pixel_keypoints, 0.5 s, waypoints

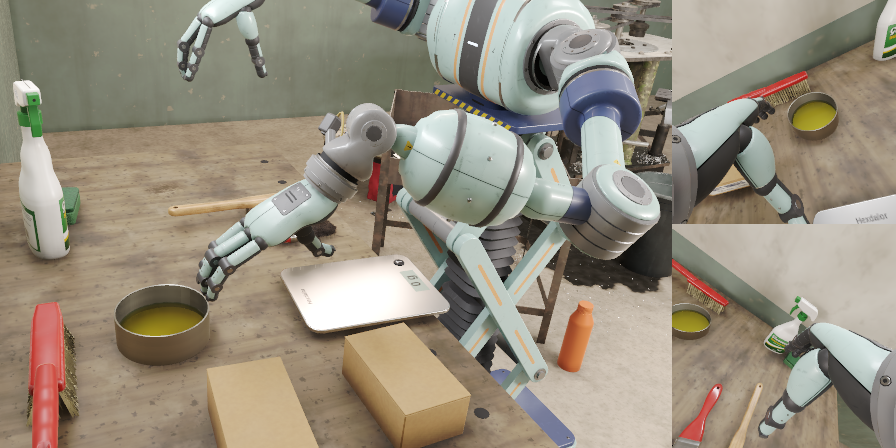R -173 -240 1010, -7 89 45, -92 12 -38, 96, tips 15 -12 123, 21 106 124, 4 106 125, -13 107 122. L -84 62 797, -13 80 58, 87 -20 46, 96, tips 15 36 106, 21 -130 107, 4 -131 108, -13 -131 104. Camera 532, 7 -89 -45

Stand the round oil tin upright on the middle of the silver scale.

R389153501 L377420525417546499327565497t500500501i500500500m500500500r500500500
